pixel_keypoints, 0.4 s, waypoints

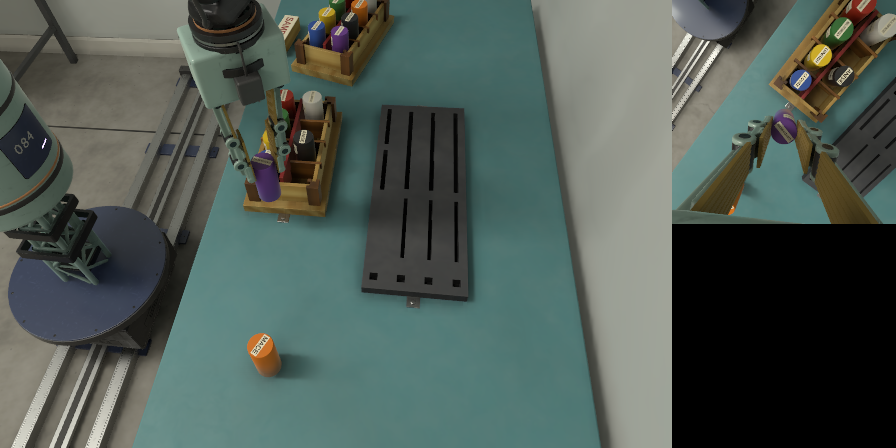R -120 -102 827, 5 58 81, 91 -36 19, 37. Camera 775, -5 -57 -82

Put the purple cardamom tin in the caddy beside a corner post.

R419300504422400498444372510
